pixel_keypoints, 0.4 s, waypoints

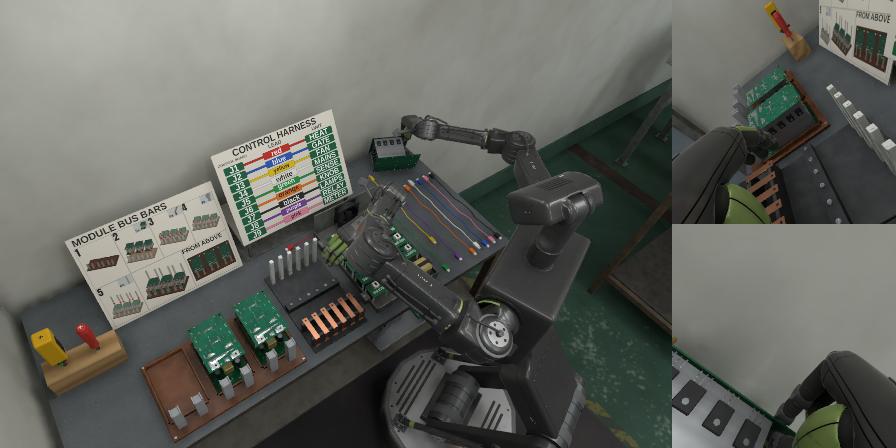R 257 -332 1866, -9 40 91, -19 -91 38, 0, tips 17 36 124, 17 49 125, 6 45 63, -10 43 56, -22 42 51. L 24 76 1437, -20 67 72, 80 -31 51, 96, tips 16 21 118, 21 -115 119, 4 -116 120, -13 -116 116, -28 -112 96. Base. Camera 1339, 5 -63 -78

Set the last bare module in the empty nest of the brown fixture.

R576346491566371495565364494t500512496i502487494m500499501r500500500l501499501 L516496500t500500500i500500499m500500500r500500500l500500500 B500500500
